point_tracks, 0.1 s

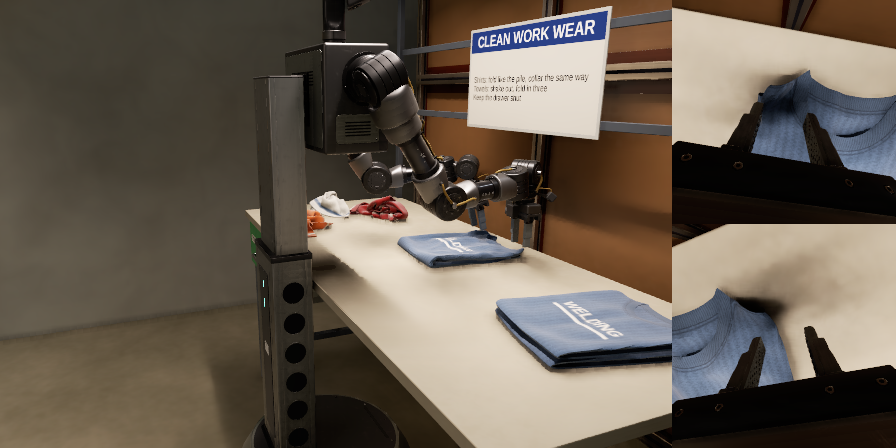R 556 50 1621, 1 97 24, 28 23 -93, 47. L 491 1 1853, 25 92 30, 28 23 -93, 48. Base. Camera 1340, -1 -97 -24
0: (522.2, 200.6, 1.591)
1: (512.8, 236.7, 1.652)
2: (526.2, 242.5, 1.589)
10: (471.4, 190.8, 1.817)
11: (482.7, 225.7, 1.822)
12: (472.3, 221.1, 1.885)
base: (0.000, 0.000, 0.000)

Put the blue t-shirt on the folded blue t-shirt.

0: (522.1, 200.5, 1.592)
1: (512.7, 236.7, 1.652)
2: (526.1, 242.5, 1.589)
10: (471.7, 192.6, 1.818)
11: (482.9, 227.5, 1.822)
12: (472.6, 222.9, 1.886)
